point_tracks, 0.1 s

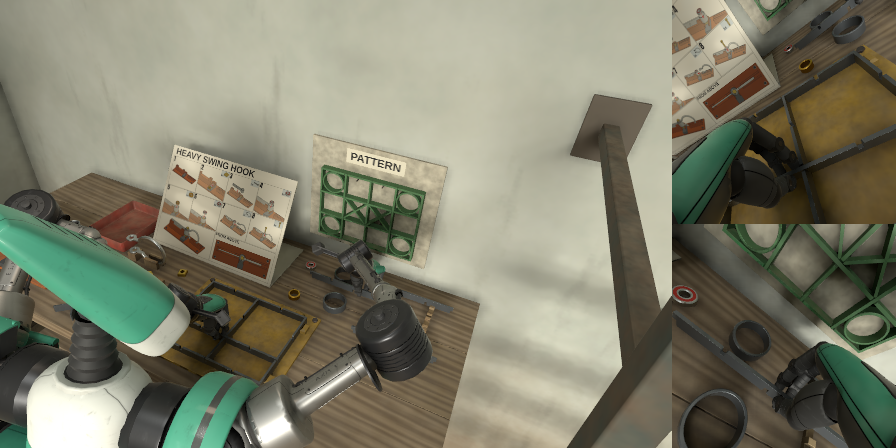R 65 178 1176, -4 83 56, 42 -50 76, 0, tips 15 41 123, 22 56 125, 3 54 124, -10 42 56, -21 38 54. L -279 255 1039, -2 81 59, -29 56 -77, 0, tips 14 -38 124, 28 -51 125, 5 -54 125, -10 -41 58, -21 -38 54. Base. Camera 851, 6 -82 -57
0: (362.6, 254.3, 1.109)
1: (357.9, 291.9, 1.168)
2: (360.7, 287.4, 1.183)
3: (0.015, 0.041, 0.123)
4: (0.022, 0.056, 0.125)
5: (0.003, 0.054, 0.124)
6: (-0.010, 0.042, 0.056)
7: (-0.021, 0.038, 0.054)
10: (209.5, 295.0, 0.968)
11: (214.9, 334.2, 1.031)
12: (219.2, 327.9, 1.047)
13: (0.014, -0.038, 0.124)
14: (0.028, -0.051, 0.125)
15: (0.005, -0.054, 0.125)
16: (-0.010, -0.041, 0.058)
17: (-0.021, -0.038, 0.054)
base: (0.000, 0.000, 0.000)

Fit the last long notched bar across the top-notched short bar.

0: (360.1, 247.7, 1.089)
1: (355.4, 286.3, 1.148)
2: (358.3, 281.8, 1.163)
3: (0.018, 0.071, 0.109)
4: (0.021, 0.040, 0.118)
5: (0.005, 0.039, 0.116)
7: (-0.020, 0.039, 0.054)
10: (208.8, 293.5, 0.965)
11: (214.3, 333.1, 1.028)
12: (218.8, 326.4, 1.044)
13: (0.014, -0.037, 0.124)
14: (0.028, -0.053, 0.125)
15: (0.004, -0.055, 0.125)
17: (-0.020, -0.038, 0.054)
